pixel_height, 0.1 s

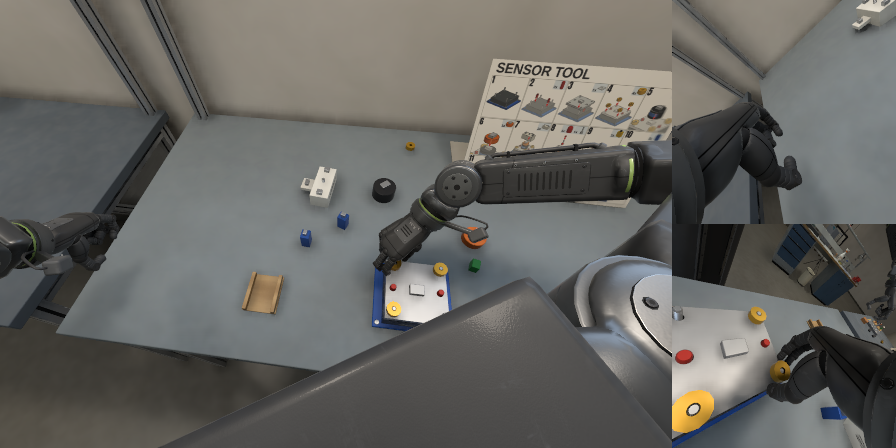R 121 520 240, 1 100 0, -87 2 -49, 34, tips 12 17 104, 20 64 105, 5 64 105, -8 34 52, -18 33 47. L -407 450 235, 0 100 0, -1 0 -100, 20, tips 14 -17 90, 14 -62 92, 5 -36 62, -9 -34 55, -18 -32 50. Base. Head -23 57. Camera 582, 0 84 54, 100 0 0

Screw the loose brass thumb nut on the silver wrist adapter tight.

R394262063499428501499t500500500i500499500m500499500r500500502l501499502 L109248132500500500501t500501501i501500500m500500500r500500500l501500499 B500500500
